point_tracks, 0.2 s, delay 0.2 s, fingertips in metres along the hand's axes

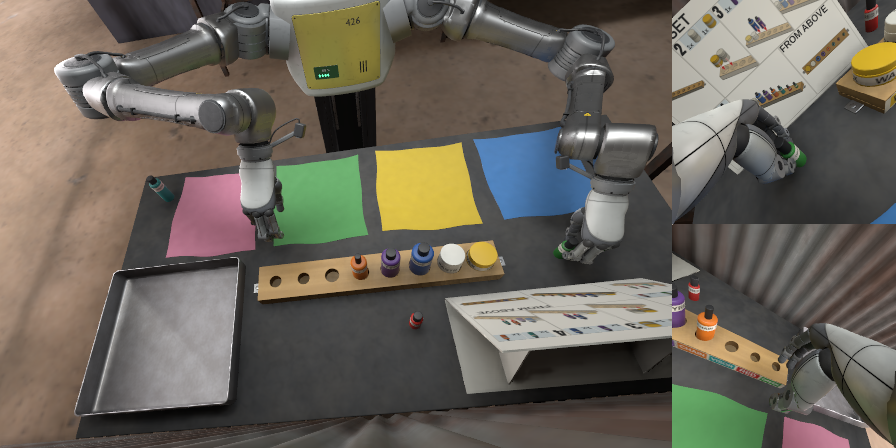R -126 -9 715, 12 50 86, -10 87 -49, 50, tips 13 18 134, 26 84 136, 6 84 136, -11 43 71. L 518 50 724, 12 48 87, 14 -87 47, 16, tips 16 -33 134, 26 -68 135, 7 -62 135, -11 -46 60. Base. Camera 759, -12 -49 -86
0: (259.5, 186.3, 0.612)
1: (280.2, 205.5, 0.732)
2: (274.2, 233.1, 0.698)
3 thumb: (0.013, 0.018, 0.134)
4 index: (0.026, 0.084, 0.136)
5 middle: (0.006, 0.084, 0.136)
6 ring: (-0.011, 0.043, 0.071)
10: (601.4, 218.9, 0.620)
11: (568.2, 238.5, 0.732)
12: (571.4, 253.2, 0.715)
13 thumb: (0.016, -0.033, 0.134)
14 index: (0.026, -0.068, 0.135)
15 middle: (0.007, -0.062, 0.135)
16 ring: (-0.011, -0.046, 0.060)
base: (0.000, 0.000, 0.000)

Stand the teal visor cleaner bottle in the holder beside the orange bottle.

0: (218.8, 172.0, 0.643)
1: (246.1, 192.4, 0.763)
2: (236.0, 218.1, 0.730)
3 thumb: (0.013, 0.017, 0.134)
10: (601.3, 218.9, 0.620)
11: (568.8, 241.5, 0.728)
12: (570.6, 250.1, 0.719)
13 thumb: (0.013, -0.047, 0.130)
14 index: (0.024, -0.059, 0.132)
15 middle: (0.007, -0.058, 0.133)
